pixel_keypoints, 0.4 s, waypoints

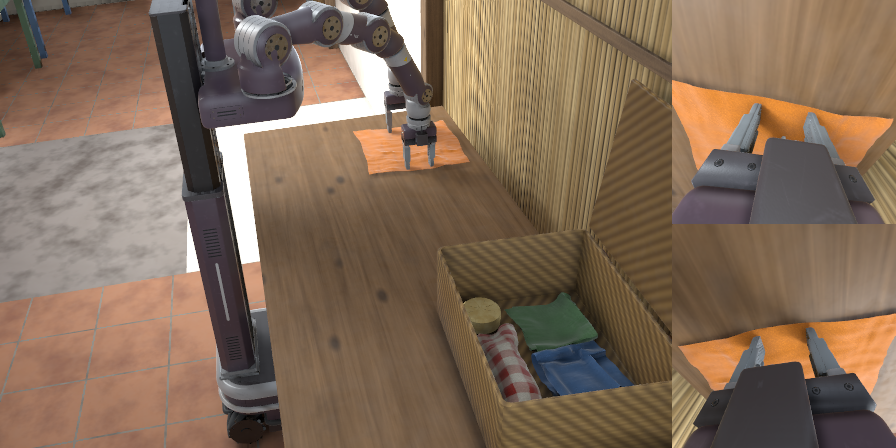R 248 -183 2081, 8 83 55, -99 14 -7, 61. L 212 -319 2295, 7 84 54, 99 -13 7, 62. Base. Camera 1011, -8 -84 -54

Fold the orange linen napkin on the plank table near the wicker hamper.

R581354500593406501569410501 L562304501573353501552357501 B500500500
